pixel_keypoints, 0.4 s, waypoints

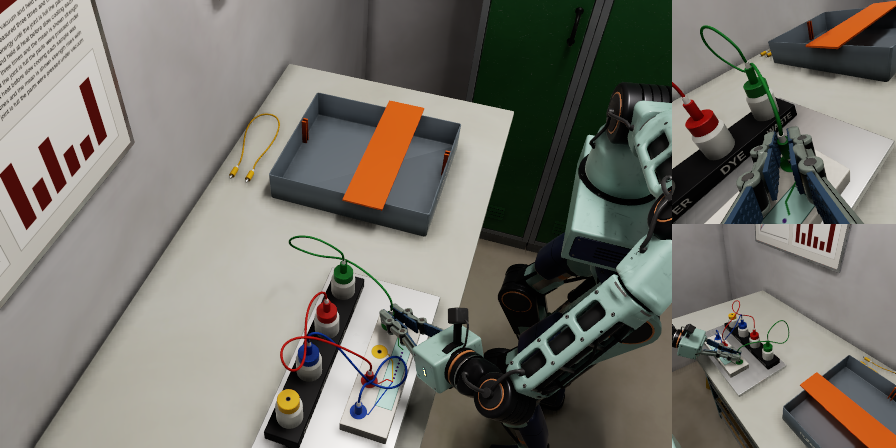R 102 163 1233, -50 -31 81, 84 -40 37, 11. Base. Camera 1105, 0 -67 -74

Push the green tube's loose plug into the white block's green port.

R597688506552645507561638504 B500500500
